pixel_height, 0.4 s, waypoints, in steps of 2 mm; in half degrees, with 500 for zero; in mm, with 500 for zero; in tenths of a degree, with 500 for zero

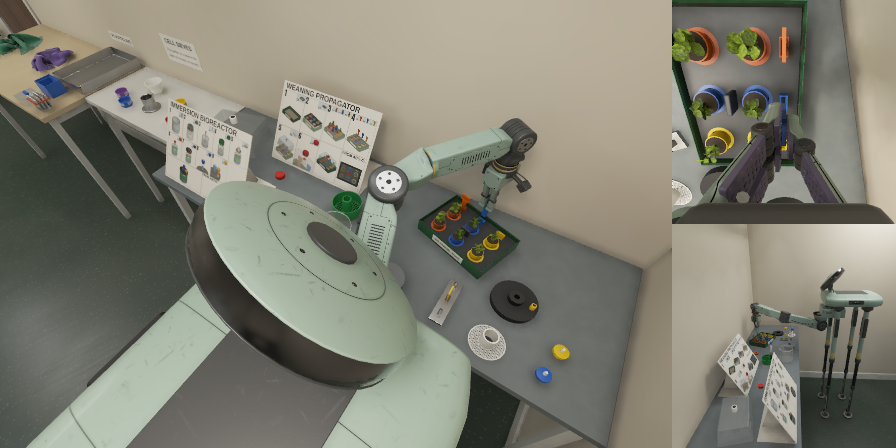R 424 812 718, 0 100 -1, 80 0 60, 3. Base. Camera 1736, -4 78 63, 100 5 0

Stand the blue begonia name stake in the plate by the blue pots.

R487204459501500499497 B500500500
